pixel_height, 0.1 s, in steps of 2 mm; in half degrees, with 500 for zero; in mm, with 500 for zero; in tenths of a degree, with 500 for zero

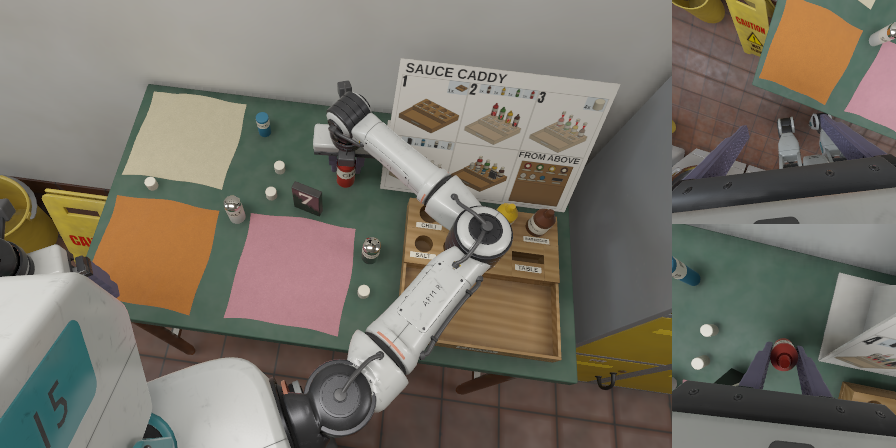R 35 956 551, 1 98 18, 100 0 -7, 41. L -428 807 201, 0 100 0, 93 0 37, 128. Base. Camera 1838, 1 92 40, 100 -1 0

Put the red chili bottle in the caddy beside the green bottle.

R345162447500500500497 B500500500
